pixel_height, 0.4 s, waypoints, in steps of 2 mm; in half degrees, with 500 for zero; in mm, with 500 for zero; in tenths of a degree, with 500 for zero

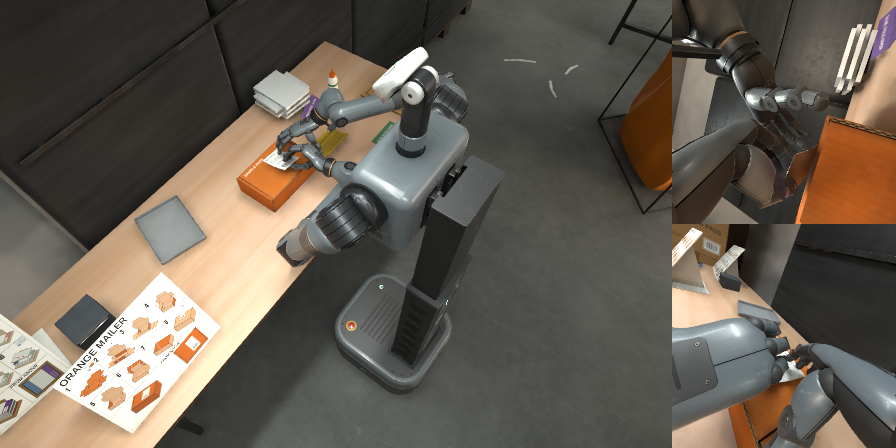R -176 1239 1044, -12 96 -24, -99 -13 -3, 96, tips 17 -25 116, 30 118 116, 6 119 117, -19 119 114. L -201 1225 990, -87 48 4, 35 67 -65, 13, tips 17 -32 123, 25 -62 124, 6 -61 124, -14 -62 121. Base. Camera 2237, -3 86 51, 100 4 0

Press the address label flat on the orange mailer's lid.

R298157492494497500500t500501500i500500501m500500501r500500500 L292161506500500500501t500500500i500500500m500501499r500500500 B500500500
